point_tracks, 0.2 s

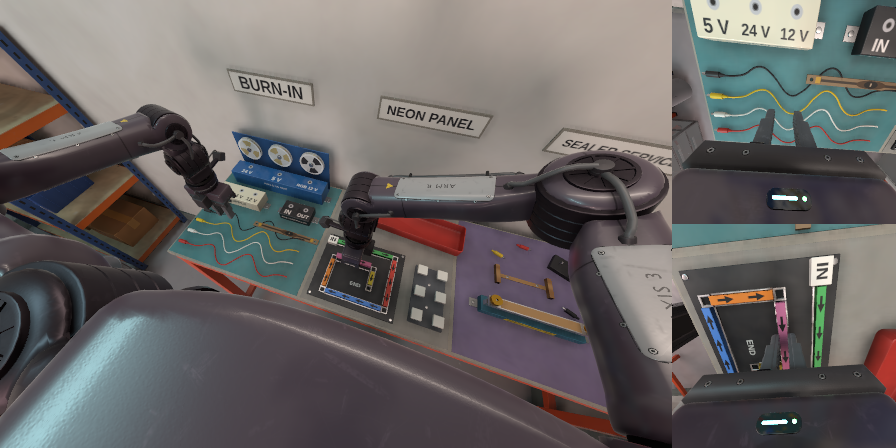R 53 102 659, 0 54 84, 33 -79 51, 11. L -334 -34 677, 0 54 84, 95 27 -17, 26. Base. Camera 1474, 0 -54 -84
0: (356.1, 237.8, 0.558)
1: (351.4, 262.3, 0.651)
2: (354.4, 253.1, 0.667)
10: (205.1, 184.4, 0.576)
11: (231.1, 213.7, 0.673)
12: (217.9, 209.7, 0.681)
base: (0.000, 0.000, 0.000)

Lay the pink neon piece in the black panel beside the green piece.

0: (356.3, 238.4, 0.559)
1: (351.7, 262.3, 0.653)
2: (354.4, 254.0, 0.667)
10: (205.0, 184.5, 0.576)
11: (231.0, 213.7, 0.673)
12: (217.8, 209.7, 0.681)
